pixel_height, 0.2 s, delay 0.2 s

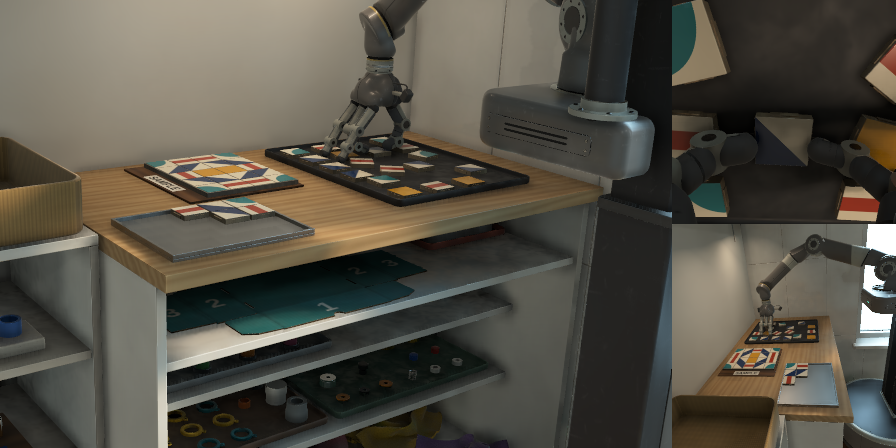R 109 485 2092, 1 100 0, -81 1 -59, 41, tips 0 -34 158, 30 115 165, 0 30 160, -30 114 165. Base. Camera 498, 1 30 95, 100 -4 0

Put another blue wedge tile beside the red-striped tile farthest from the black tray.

R375148016500500500485t500508497i500489507m500489496r500489507 B500500500
